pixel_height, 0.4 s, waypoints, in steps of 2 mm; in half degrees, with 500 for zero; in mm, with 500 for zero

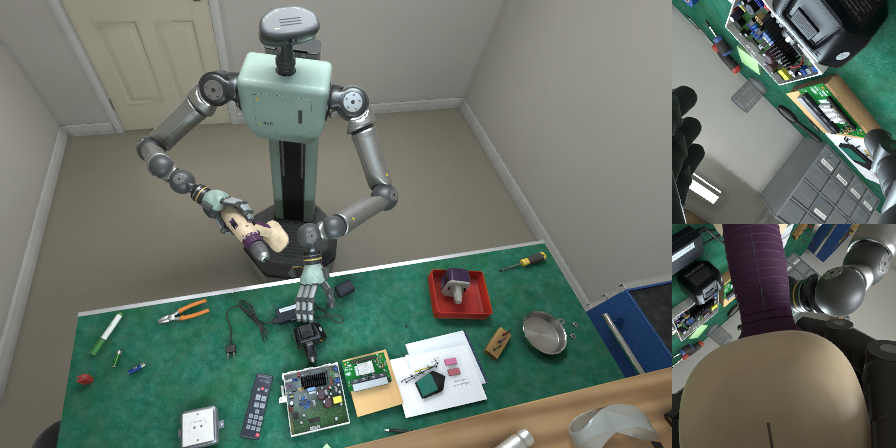R -203 988 655, 85 27 -45, 49 -71 51, 39, tips 0 -34 144, 23 17 145, 0 23 147, -23 29 146. L 42 1108 427, 17 57 -81, 62 58 54, 119, tips 0 69 145, 23 -68 147, 0 -68 147, -23 -68 146. Camera 2083, 7 83 56, 100 -9 0

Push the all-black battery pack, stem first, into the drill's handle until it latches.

R238221547499500500486t500549474i500476488m500472488r500470489 L314310479521519481501t500500500i500500500m500499500r500500501
